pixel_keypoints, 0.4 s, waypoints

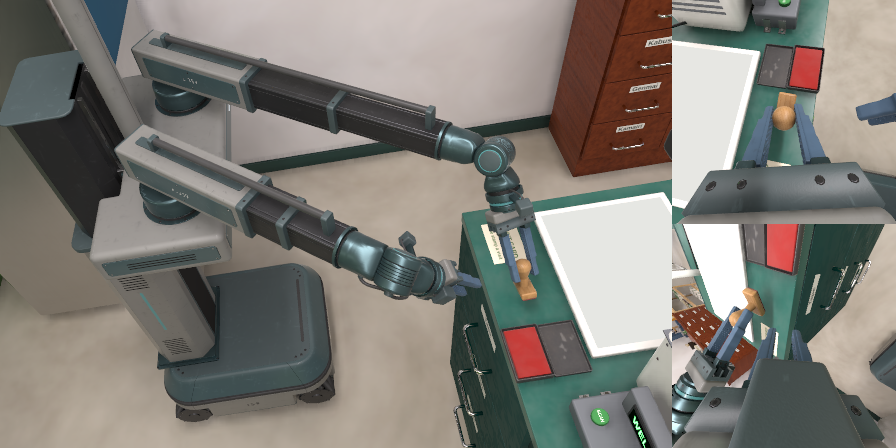R 254 121 1152, 65 18 74, -71 51 49, 23. L 367 94 1166, 30 92 24, -93 34 -15, 29. Camera 1373, -11 -62 -78

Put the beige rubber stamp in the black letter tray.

R598581500 L653445493675536448684530445
